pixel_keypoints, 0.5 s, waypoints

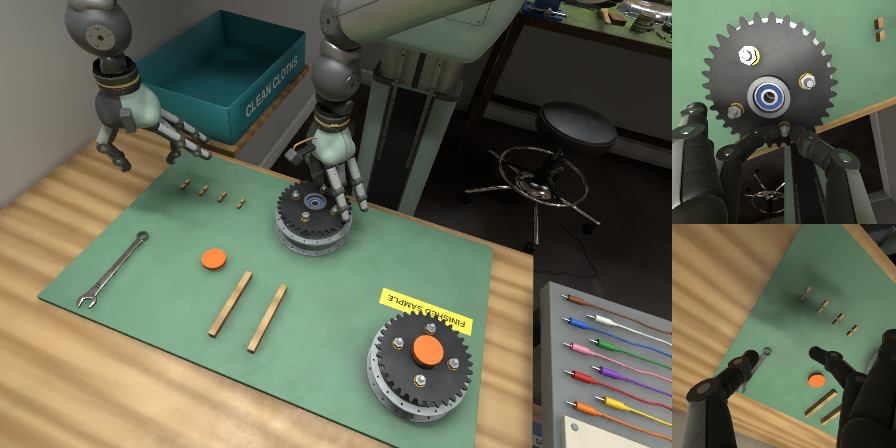R -340 -116 688, -10 64 76, 93 -21 29, 58, tips 0 -39 145, 23 103 129, 0 37 146, -23 101 131. L -22 -77 756, -10 64 76, -64 -62 45, 8, tips 0 15 144, 23 -89 140, 0 -11 145, -23 -90 139. Base. Camera 626, 10 -64 -76

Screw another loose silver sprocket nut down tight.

R292316501288409500337399501t500500500i500499500m500500500r500502498 L492367495486432502489450490t500501500i500501500m500499500r500500500 B499500500
